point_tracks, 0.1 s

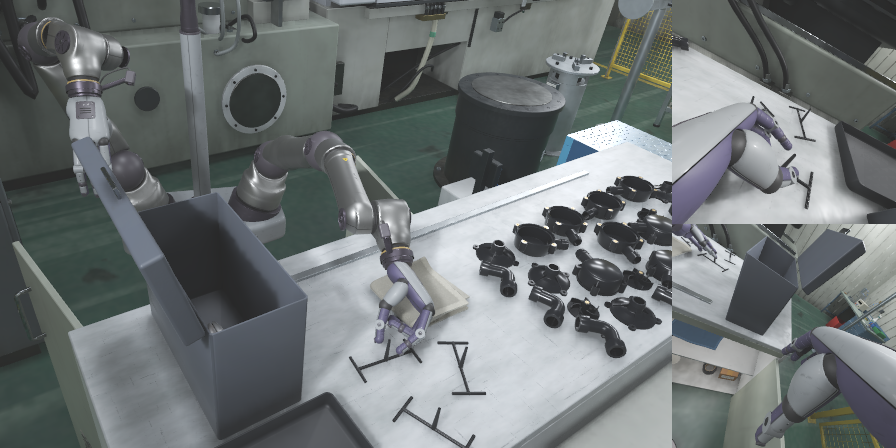R -470 -104 1095, -8 82 57, 29 57 -77, 106, tips 16 -12 136, 28 115 137, 5 116 138, -18 116 134. L 100 212 970, -49 82 -29, -87 -43 25, 8, tips 17 -30 137, 24 -72 138, 5 -37 99, -11 -31 88. Camera 764, 8 -82 -57
0: (93.2, 117.0, 1.026)
1: (105.1, 157.2, 1.143)
2: (102.4, 187.9, 1.046)
3: (0.016, -0.012, 0.136)
4: (0.028, 0.115, 0.137)
5: (0.005, 0.116, 0.138)
6: (-0.018, 0.116, 0.134)
10: (420.6, 284.0, 1.005)
11: (383.8, 337.1, 0.974)
12: (397.8, 344.8, 0.967)
13: (0.017, -0.030, 0.137)
14: (0.024, -0.072, 0.138)
15: (0.005, -0.037, 0.099)
16: (-0.011, -0.031, 0.088)

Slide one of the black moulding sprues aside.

10: (420.1, 285.0, 1.005)
11: (383.3, 338.2, 0.974)
12: (397.2, 345.8, 0.967)
15: (0.005, -0.037, 0.098)
16: (-0.011, -0.031, 0.089)
